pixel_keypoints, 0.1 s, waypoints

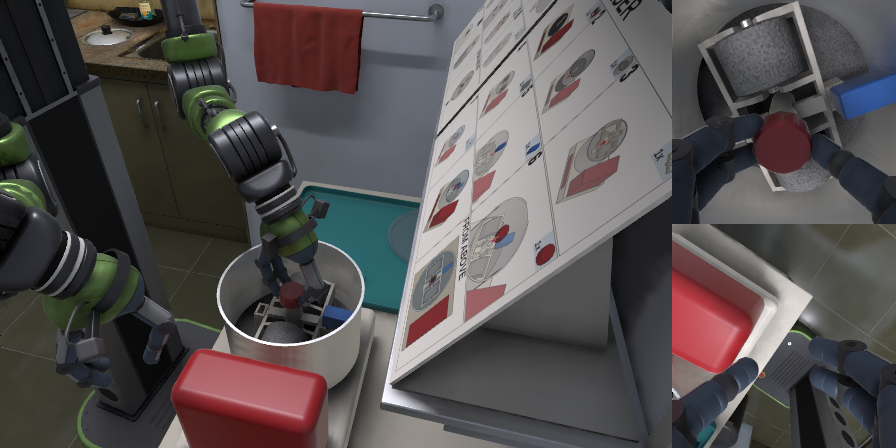R -240 156 557, 0 78 63, -91 25 -31, 35, tips 0 -27 145, 12 25 146, -12 25 146. L -66 102 740, -1 77 64, 76 42 -50, 30, tips 0 24 144, 12 -22 146, -12 -22 146. Base. Camera 1556, 0 -77 -63

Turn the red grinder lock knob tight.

R258593500t500501500i500500500m500500500 L452508500465607505448589496t500499500i500501500m500501500 B499499500
